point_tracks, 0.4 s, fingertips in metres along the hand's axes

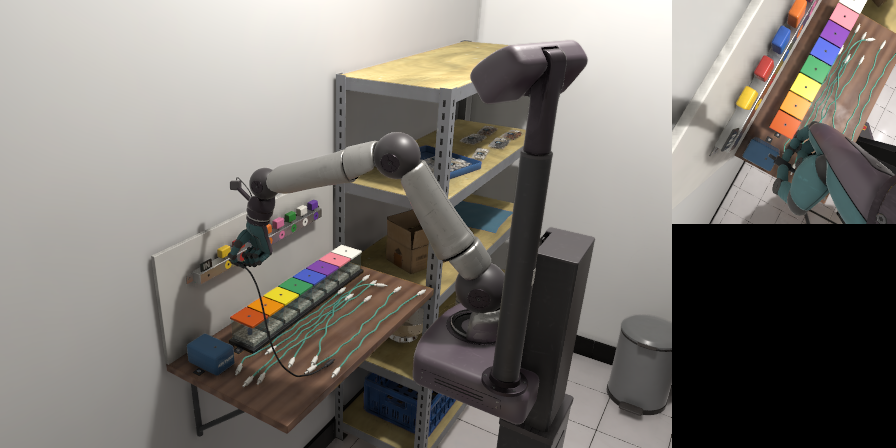R -257 109 1541, -58 81 -12, 38 40 83, 0, tips 18 36 106, 19 56 107, 7 45 63, -10 43 56, -22 42 51. Base. Camera 1854, 0 -91 -41
0: (261.7, 227.6, 1.556)
1: (231.8, 264.4, 1.533)
2: (235.9, 267.1, 1.549)
3 thumb: (0.018, 0.036, 0.106)
4 index: (0.019, 0.056, 0.107)
5 middle: (0.007, 0.045, 0.063)
6 ring: (-0.010, 0.043, 0.056)
7 little: (-0.022, 0.042, 0.051)
base: (0.000, 0.000, 0.000)

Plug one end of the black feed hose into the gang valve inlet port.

0: (245.5, 244.5, 1.592)
1: (215.9, 280.7, 1.569)
2: (220.0, 283.2, 1.585)
3 thumb: (0.021, 0.050, 0.097)
4 index: (0.022, 0.041, 0.097)
6 ring: (-0.011, 0.044, 0.055)
7 little: (-0.021, 0.041, 0.052)
